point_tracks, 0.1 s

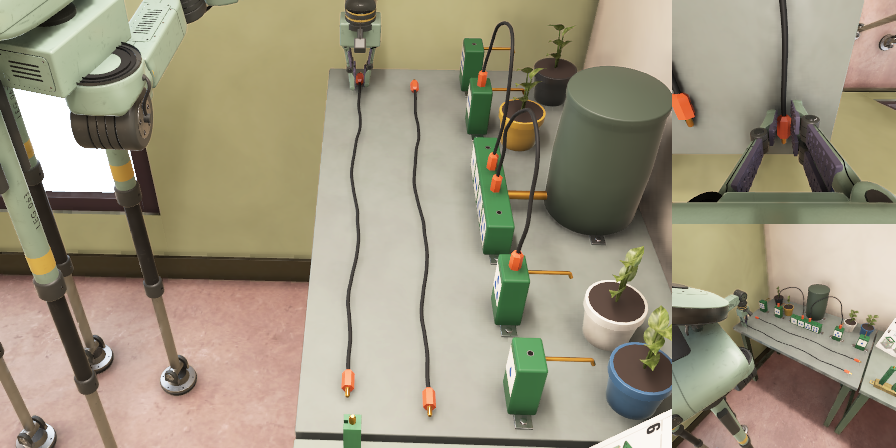R 52 -319 1674, 1 71 71, -100 -2 4, 16. Base. Camera 905, -1 -74 -67
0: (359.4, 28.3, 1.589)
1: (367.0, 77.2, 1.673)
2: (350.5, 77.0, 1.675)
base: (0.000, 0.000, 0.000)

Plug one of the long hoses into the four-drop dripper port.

0: (360.1, 25.0, 1.584)
1: (364.4, 74.2, 1.668)
2: (355.0, 74.1, 1.669)
